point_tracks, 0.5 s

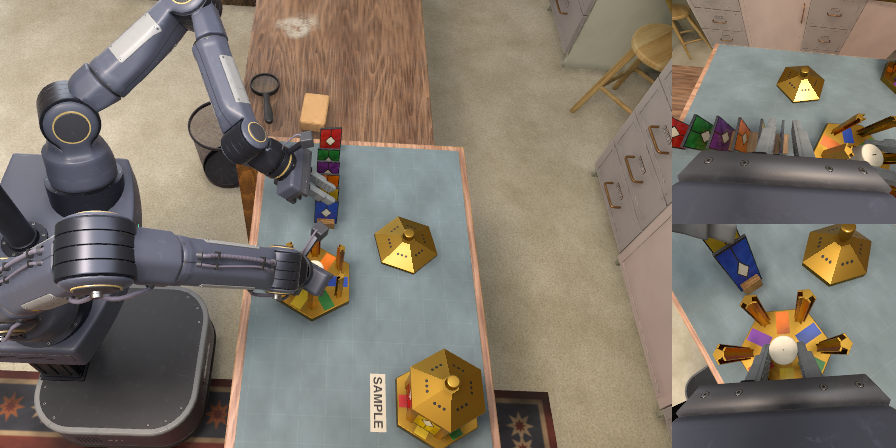R -46 98 1143, 21 10 97, 85 47 -23, 37. L -16 -65 1180, 70 40 60, -4 85 -53, 22. Base. Camera 1100, 6 -53 -85
0: (296.0, 269.9, 1.026)
1: (300.8, 264.0, 1.150)
2: (324.1, 277.7, 1.137)
10: (284.7, 166.2, 1.109)
11: (326.9, 200.6, 1.169)
12: (327.7, 184.4, 1.191)
base: (0.000, 0.000, 0.000)

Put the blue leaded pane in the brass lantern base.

0: (296.0, 269.7, 1.026)
1: (297.8, 262.1, 1.151)
2: (327.2, 279.4, 1.134)
10: (284.7, 166.2, 1.109)
11: (326.8, 200.5, 1.169)
12: (327.7, 184.4, 1.191)
